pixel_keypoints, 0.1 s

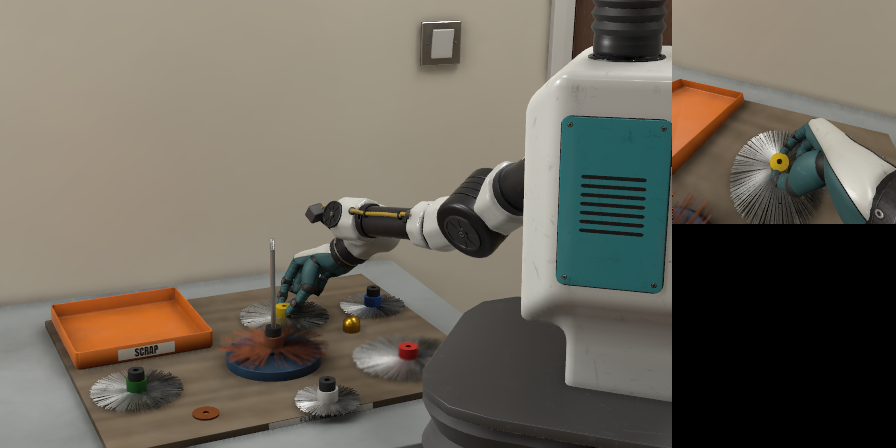R -84 140 1833, -49 87 5, -40 -28 87, 13, tips 16 28 124, 16 66 125, 7 45 63, -10 43 56, -22 42 51. Base. Camera 1468, 0 -96 -29

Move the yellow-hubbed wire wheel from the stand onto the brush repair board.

R485531500453624503448618497t500502499i499498499m500500500r500500501l500500501 B500500500
